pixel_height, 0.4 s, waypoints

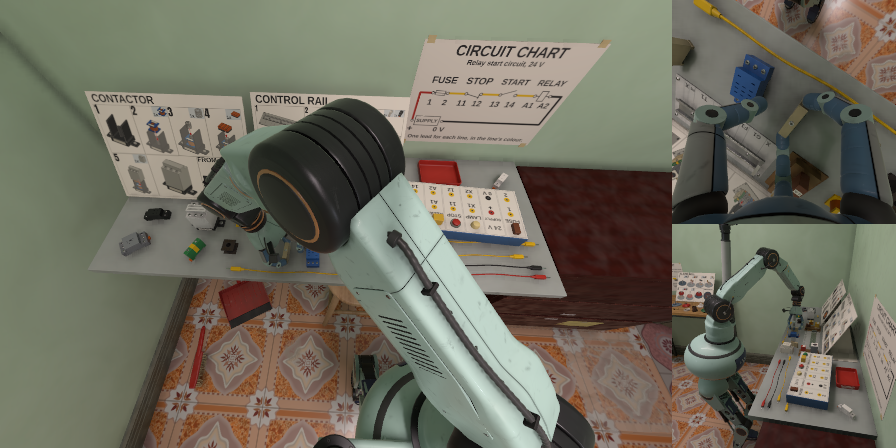R -126 637 291, 36 93 -4, -93 36 7, 49, tips 0 -30 146, 30 15 147, -30 15 146. Base. Camera 673, 0 86 51, 100 0 0

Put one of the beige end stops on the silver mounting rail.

R289243052500500500485t500500500i495499499m505499499 B500500500
